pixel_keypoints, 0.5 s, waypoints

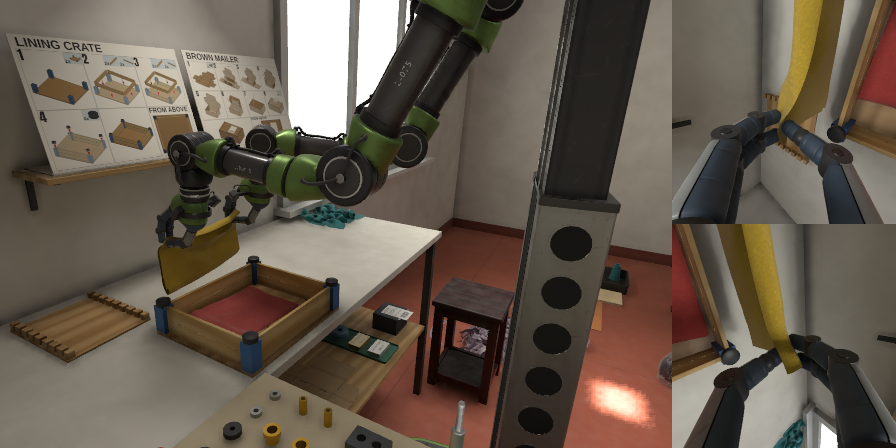R -270 -18 1144, -60 56 56, -60 -79 14, 1, tips 0 -4 144, 12 11 147, -12 17 145. L -378 36 975, -60 57 56, 60 78 -15, 0, tips 0 6 146, 12 -12 148, -12 -9 147. Base. Camera 553, 2 -95 -31

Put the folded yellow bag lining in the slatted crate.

R440509499432568487427564488t500512494i500486494m500494498 L379549498373616482367610487t500483491i500516493m500513494 B500500500
